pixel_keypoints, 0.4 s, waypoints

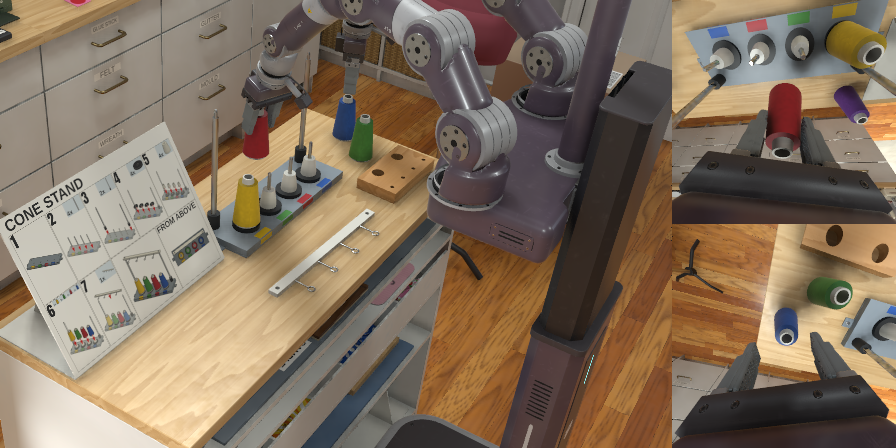R 37 -341 2280, -9 80 59, -10 58 -81, 71. L -162 -211 1998, -27 64 71, -75 32 -57, 46. Base. Camera 1188, 9 -81 -59

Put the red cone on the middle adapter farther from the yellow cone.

R520217500 L472282504448351505469341503 B500500500
